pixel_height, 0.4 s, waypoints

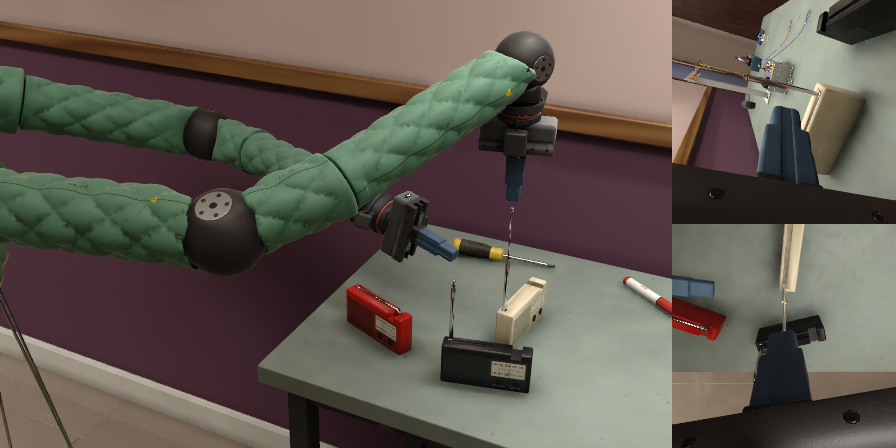R 265 601 1279, 0 100 0, 96 0 -28, 0. L 178 740 1340, 75 21 -63, -22 97 7, 0. Camera 886, -1 45 89, 100 2 0

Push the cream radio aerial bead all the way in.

R510217240500500500500 L448251146500500500500
